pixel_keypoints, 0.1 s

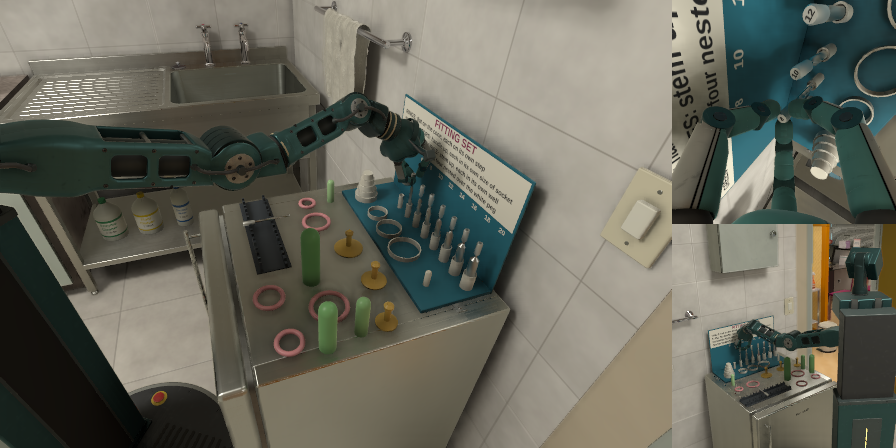R 186 -119 897, 39 54 74, -92 31 26, 10, tips 0 -13 152, 12 7 152, -11 7 152. Base. Camera 588, 2 -79 -61

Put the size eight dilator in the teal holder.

R563378509580426509572431506t500501500i498499499m502499499 B500500500
